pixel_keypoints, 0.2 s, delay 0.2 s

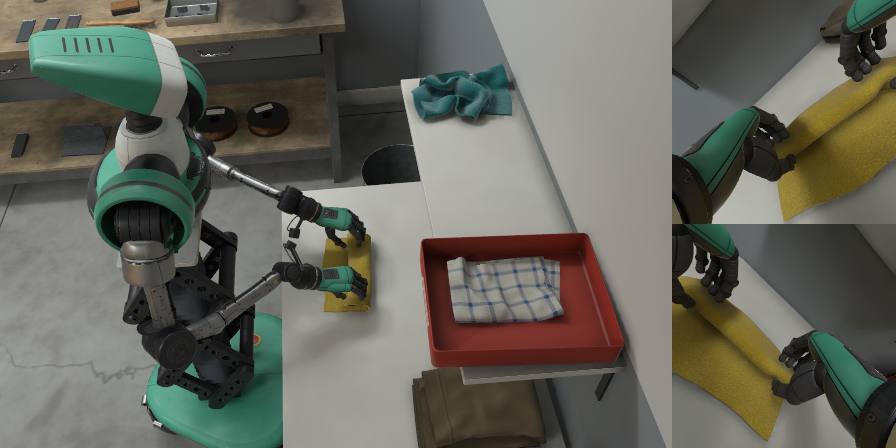R 38 182 1748, 35 60 72, 91 -39 -11, 31, tips 15 26 124, 21 73 125, 4 71 125, -13 69 122, -28 72 109. L 38 56 1863, 35 64 68, -93 15 33, 28, tips 16 -29 123, 21 -72 125, 4 -72 124, -13 -71 121, -28 -72 109. Base. Camera 2241, -6 -67 -74

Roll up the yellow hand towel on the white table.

R515553487505597487527589494t500497500i500497500m500500500r500501500l500501500 L513475489506519489525521493t499506502i500502501m500502501r500499500l500500500 B500500500
